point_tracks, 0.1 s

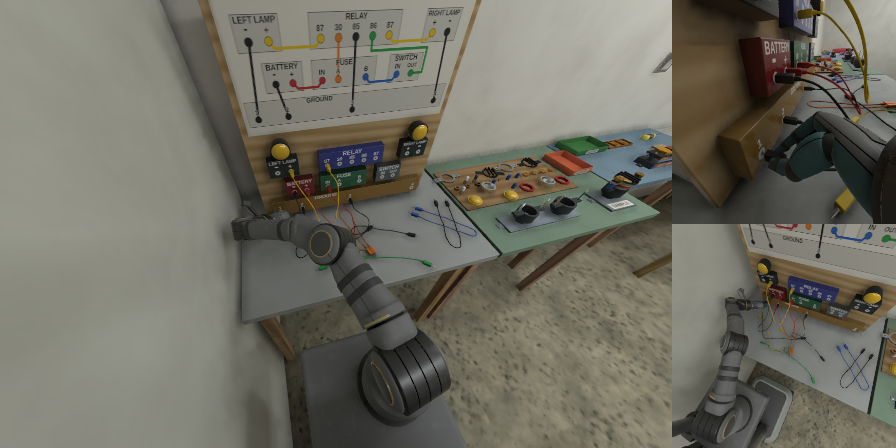R -206 -33 872, -19 -8 98, 97 -20 17, 1, tips 13 29 104, 13 47 105, 5 38 54. Base. Head -15 48. Camera 669, 0 -67 -74
0: (279.5, 216.0, 0.754)
1: (278.3, 214.8, 0.870)
2: (283.8, 213.8, 0.873)
3: (0.013, 0.029, 0.104)
4: (0.013, 0.047, 0.105)
5: (0.005, 0.038, 0.054)
base: (0.000, 0.000, 0.000)
head: (-0.260, 0.839)

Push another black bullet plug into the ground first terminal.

0: (278.8, 214.3, 0.761)
1: (277.7, 213.3, 0.877)
2: (283.0, 212.3, 0.880)
3: (0.017, 0.054, 0.092)
4: (0.020, 0.019, 0.090)
5: (0.005, 0.038, 0.053)
head: (-0.259, 0.839)
